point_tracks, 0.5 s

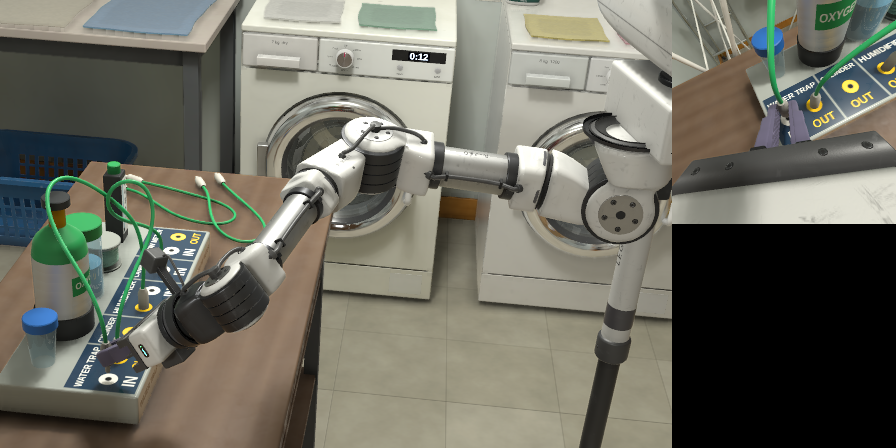R -290 167 1393, -76 35 54, 39 -42 82, 14. Base. Camera 1735, 5 -89 -46
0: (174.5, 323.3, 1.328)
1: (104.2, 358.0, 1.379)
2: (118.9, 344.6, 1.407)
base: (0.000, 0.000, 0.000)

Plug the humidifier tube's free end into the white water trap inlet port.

0: (174.8, 334.5, 1.336)
1: (108.0, 365.7, 1.393)
2: (116.6, 357.7, 1.409)
